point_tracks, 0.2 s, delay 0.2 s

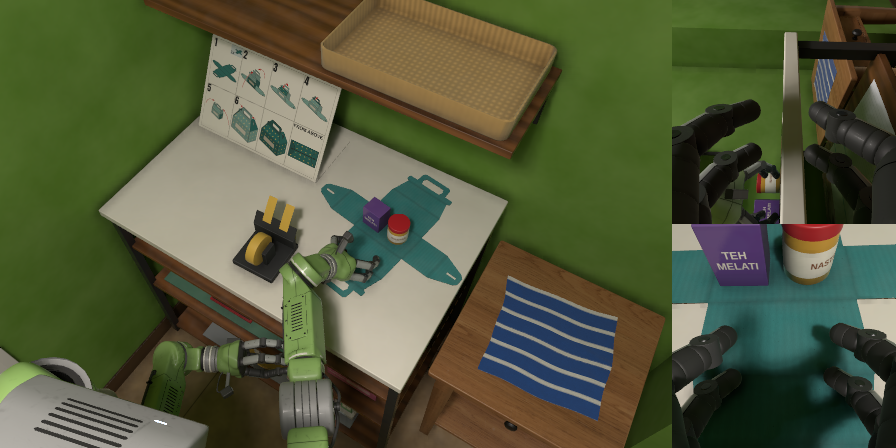R 57 78 1411, 52 -12 85, 75 55 -38, 66, tips 19 -41 146, 18 41 146, -18 39 147, -18 -42 147. L -118 307 1289, 100 -1 -1, 1 57 82, 34, tips 18 25 147, 18 -25 147, -18 -25 147, -18 25 147. Base. Camera 1232, -1 -57 -82
0: (332.7, 262.9, 1.309)
1: (344.8, 244.8, 1.427)
2: (371.0, 264.3, 1.395)
3: (0.019, -0.041, 0.146)
4: (0.018, 0.041, 0.146)
5: (-0.018, 0.039, 0.147)
6: (-0.018, -0.042, 0.147)
10: (230.5, 358.0, 1.290)
11: (284.1, 362.2, 1.311)
12: (282.1, 353.3, 1.267)
13: (0.018, 0.025, 0.147)
14: (0.018, -0.025, 0.147)
15: (-0.018, -0.025, 0.147)
16: (-0.018, 0.025, 0.147)
base: (0.000, 0.000, 0.000)

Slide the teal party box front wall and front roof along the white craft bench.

0: (329.7, 282.7, 1.286)
1: (341.9, 263.1, 1.405)
2: (368.6, 283.2, 1.372)
3: (0.019, -0.041, 0.147)
5: (-0.018, 0.043, 0.147)
6: (-0.018, -0.041, 0.146)
10: (230.5, 357.9, 1.290)
11: (284.1, 362.1, 1.312)
12: (282.2, 353.2, 1.267)
13: (0.018, 0.026, 0.147)
